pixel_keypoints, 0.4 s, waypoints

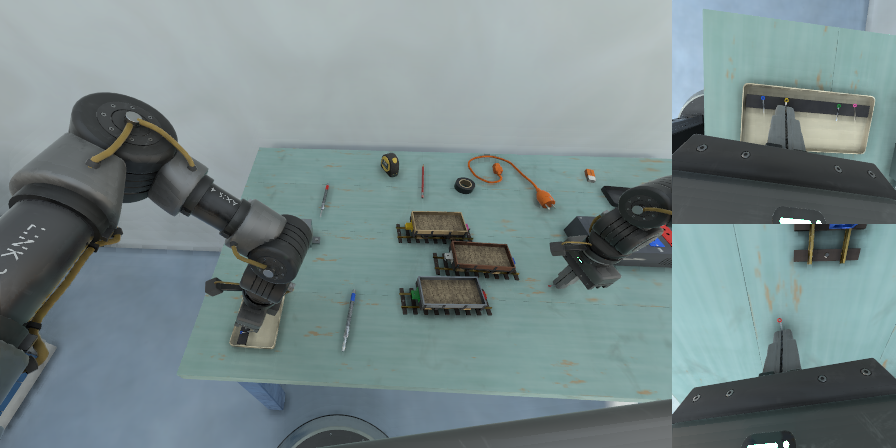R 555 145 714, 0 64 76, -12 -76 64, 1. L -190 201 645, -37 54 75, 19 -75 63, 1. Base. Head -6 50. Camera 1484, 0 -64 -76

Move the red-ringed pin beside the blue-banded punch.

R760539480730588478723573486 L424604500415628497413637503 B500500500
